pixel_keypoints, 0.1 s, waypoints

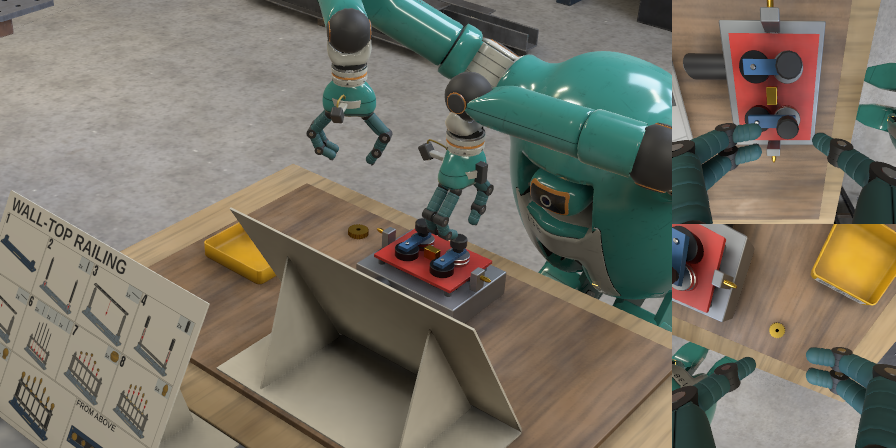R 23 -115 1940, 1 85 53, -97 -12 20, 50, tips 0 -38 138, 12 29 131, -12 29 131. L 197 8 1796, -1 85 53, 70 -37 61, 51, tips 0 39 138, 12 -30 131, -12 -30 131. Base. Camera 1082, 1 -85 -52

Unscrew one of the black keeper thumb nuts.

R512310500529408498497399502t500509492i500498500m500498500 L626410501633498499609520502t500491491i500503499m500503499 B500500500
